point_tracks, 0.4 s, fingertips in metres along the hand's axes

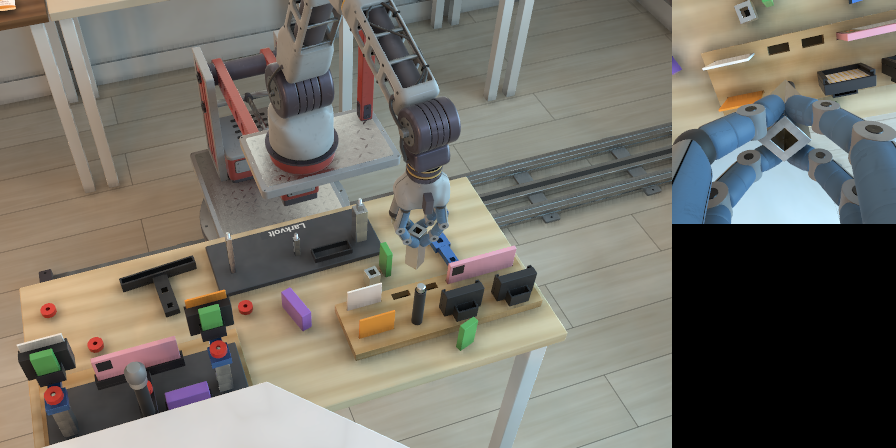R 145 15 1423, 0 67 74, 99 -11 10, 0, tips 19 -6 146, 18 8 146, -18 7 146, -18 -7 146. Base. Camera 1311, 0 -67 -74
0: (421.3, 184.0, 1.334)
1: (410.6, 232.3, 1.422)
2: (421.5, 231.0, 1.424)
3 thumb: (0.019, -0.006, 0.146)
4 index: (0.018, 0.008, 0.146)
5 middle: (-0.018, 0.007, 0.146)
6 ring: (-0.018, -0.007, 0.146)
base: (0.000, 0.000, 0.000)

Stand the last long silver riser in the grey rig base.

0: (349.3, 172.2, 1.361)
1: (342.7, 219.5, 1.450)
2: (353.7, 220.2, 1.449)
3 thumb: (0.018, 0.005, 0.140)
4 index: (0.018, -0.009, 0.137)
5 middle: (-0.018, -0.011, 0.136)
6 ring: (-0.018, 0.012, 0.136)
